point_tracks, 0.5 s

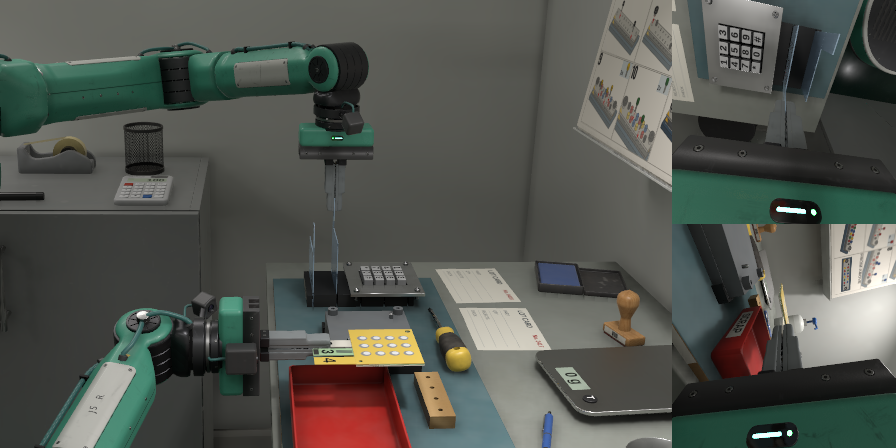R -19 146 1114, 100 0 10, 3 -95 -31, 0. L -3 -34 1427, -3 95 30, -100 0 -9, 0. Base. Camera 559, 3 -95 -31
0: (219.2, 345.3, 1.102)
1: (318.9, 351.3, 1.117)
2: (319.3, 336.3, 1.111)
10: (335.2, 124.9, 1.390)
11: (326.6, 201.1, 1.426)
12: (339.7, 201.1, 1.428)
base: (0.000, 0.000, 0.000)

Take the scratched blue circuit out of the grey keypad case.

0: (219.6, 345.5, 1.102)
1: (319.3, 351.3, 1.117)
2: (319.6, 336.3, 1.111)
10: (337.6, 124.3, 1.398)
11: (328.0, 200.6, 1.430)
12: (342.8, 200.7, 1.432)
